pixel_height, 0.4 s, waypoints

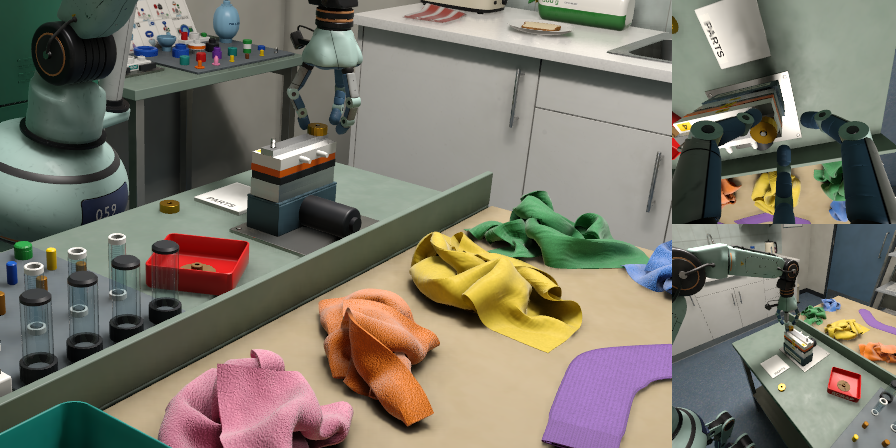R 15 413 1533, 0 100 -1, 98 0 19, 49, tips 0 -37 148, 26 15 146, -27 15 147. Base. Camera 570, 2 36 93, 100 -6 0

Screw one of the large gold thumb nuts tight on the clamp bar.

R317121157500492500495t500508498i500500500m500500500 B500500500
